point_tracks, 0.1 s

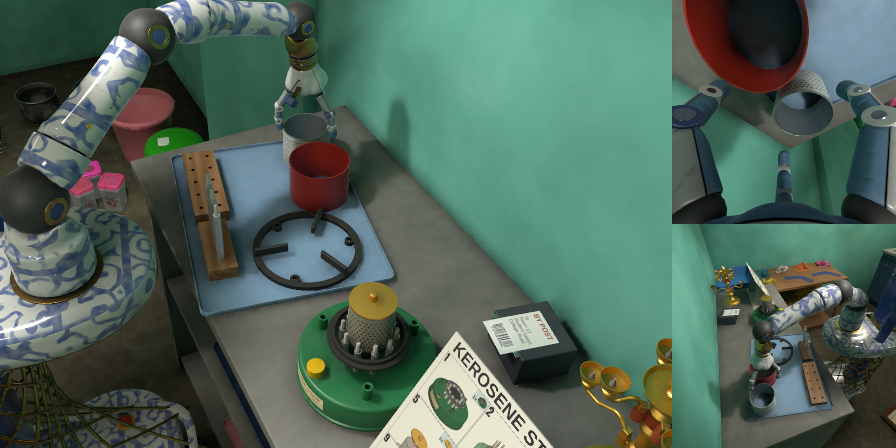R -56 -242 1583, 8 66 74, -67 -52 53, 127, tips 0 -72 147, 61 36 147, -62 36 147. Base. Camera 1052, 4 -74 -68
0: (304.6, 73.5, 1.494)
1: (331.8, 131.4, 1.544)
2: (289.7, 103.2, 1.622)
3: (0.000, -0.072, 0.147)
4: (0.061, 0.036, 0.147)
5: (-0.062, 0.036, 0.147)
base: (0.000, 0.000, 0.000)

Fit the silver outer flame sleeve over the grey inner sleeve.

0: (301.8, 70.1, 1.532)
1: (330.7, 124.6, 1.588)
2: (285.1, 99.7, 1.658)
5: (-0.062, 0.036, 0.146)
